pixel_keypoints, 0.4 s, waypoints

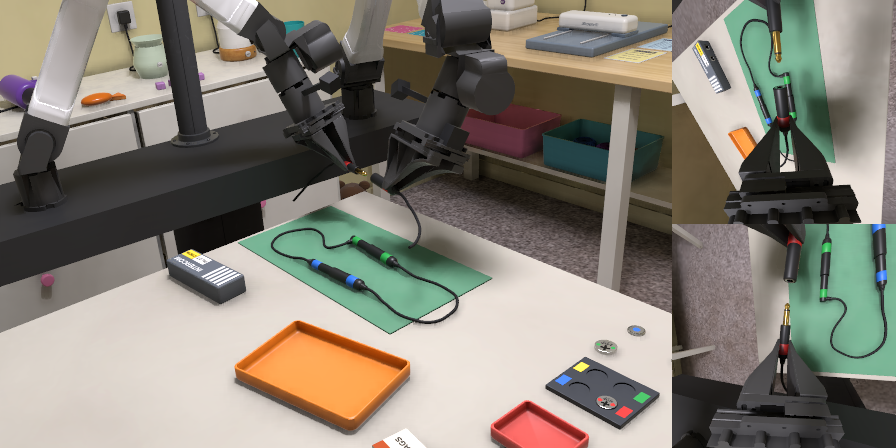R 17 -98 1129, 49 84 23, -80 54 -26, 12. L 81 -59 1028, -38 90 22, 81 21 55, 15. Camera 1259, -8 -90 -43

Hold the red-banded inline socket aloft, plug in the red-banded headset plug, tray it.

R470307494515400493504410496 L585323502559440500545433505
